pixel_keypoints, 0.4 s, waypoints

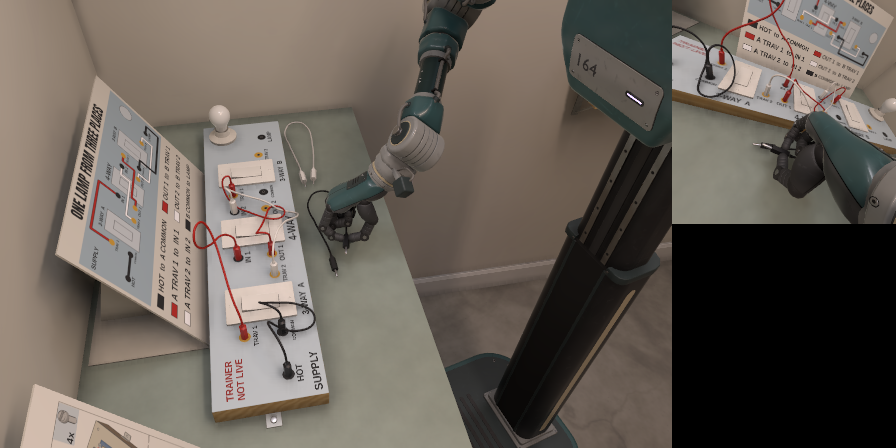R 17 32 996, -4 84 55, -100 -8 5, 0, tips 18 35 106, 19 56 108, 6 45 63, -11 43 57, -22 42 52. Base. Camera 787, 1 -69 -72

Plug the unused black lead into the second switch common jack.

R496389459491468483483468478t501510495i501490494m500500500r500500500l501500501
